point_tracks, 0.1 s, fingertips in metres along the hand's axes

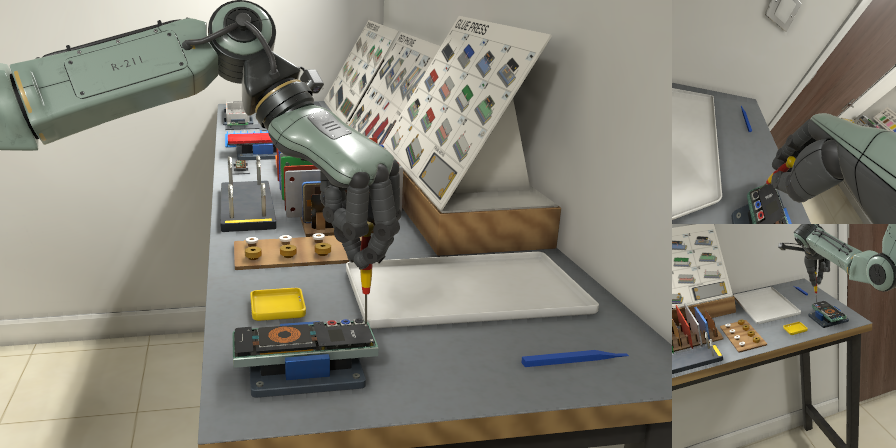R 30 27 756, 11 94 31, 78 11 -61, 1, tips 21 45 148, 31 67 151, 8 63 149, -14 51 70. Base. Camera 425, 0 -94 -35
0: (351.2, 141.1, 0.719)
1: (354.6, 246.4, 0.763)
2: (369.7, 249.0, 0.750)
3 thumb: (0.021, 0.045, 0.148)
4 index: (0.031, 0.067, 0.151)
5 middle: (0.008, 0.063, 0.149)
6 ring: (-0.014, 0.051, 0.070)
base: (0.000, 0.000, 0.000)

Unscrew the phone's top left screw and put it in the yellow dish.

0: (348.4, 145.8, 0.713)
1: (352.2, 250.7, 0.759)
2: (369.2, 251.5, 0.751)
3 thumb: (0.022, 0.050, 0.147)
4 index: (0.029, 0.060, 0.148)
5 middle: (0.008, 0.064, 0.149)
